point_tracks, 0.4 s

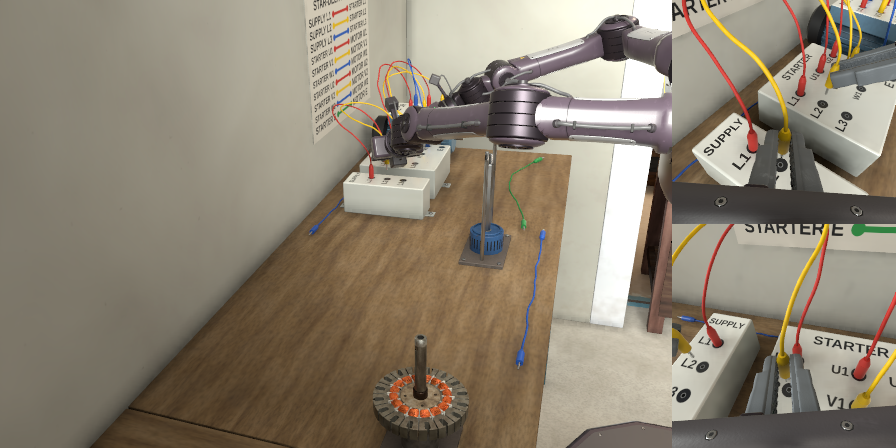R 172 -216 1660, -83 50 25, 1 -43 90, 10. L 123 -162 1551, -12 11 99, 98 -12 13, 10. Base. Camera 667, -5 -90 -43
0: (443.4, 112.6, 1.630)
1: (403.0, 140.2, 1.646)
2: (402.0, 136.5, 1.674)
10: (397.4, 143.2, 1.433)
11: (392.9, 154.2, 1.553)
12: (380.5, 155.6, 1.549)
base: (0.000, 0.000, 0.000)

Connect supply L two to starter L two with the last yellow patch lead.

0: (442.9, 116.6, 1.636)
1: (402.9, 143.9, 1.658)
2: (402.2, 141.4, 1.676)
10: (397.5, 148.8, 1.439)
11: (390.9, 159.6, 1.559)
12: (382.7, 160.5, 1.556)
